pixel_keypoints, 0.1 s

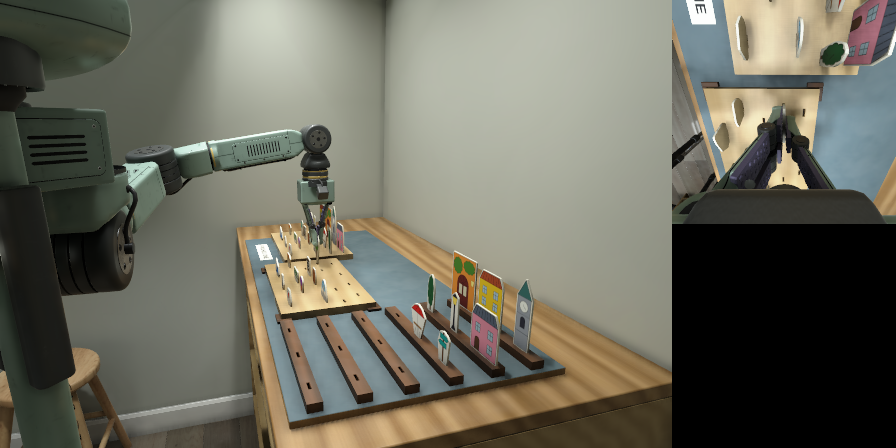R -48 35 1047, 1 97 23, 96 -7 26, 2. Base. Camera 369, -1 -97 -23

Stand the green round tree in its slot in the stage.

R479453501478523502483523500 B500500500
